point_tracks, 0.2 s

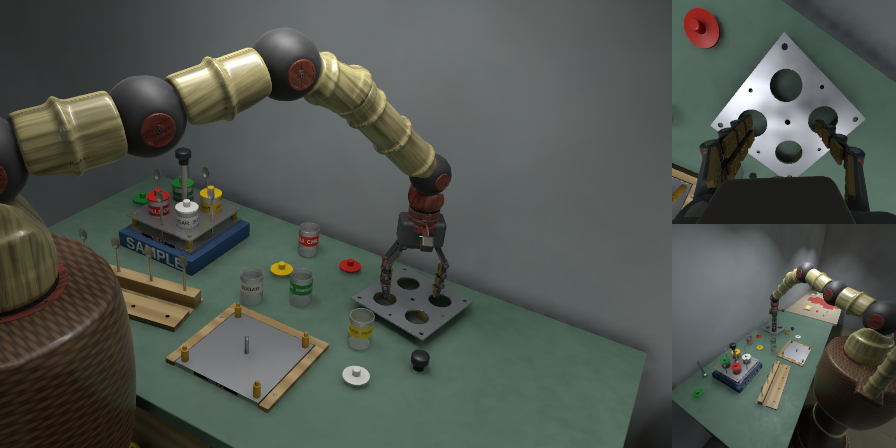R 162 141 1474, -8 86 50, 100 4 9, 98. Base. Camera 896, 8 -86 -50
0: (418.1, 241.2, 1.414)
1: (383.4, 287.6, 1.469)
2: (437.3, 289.2, 1.479)
base: (0.000, 0.000, 0.000)

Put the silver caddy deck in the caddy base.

0: (417.2, 245.3, 1.419)
1: (382.7, 291.4, 1.475)
2: (436.4, 292.9, 1.485)
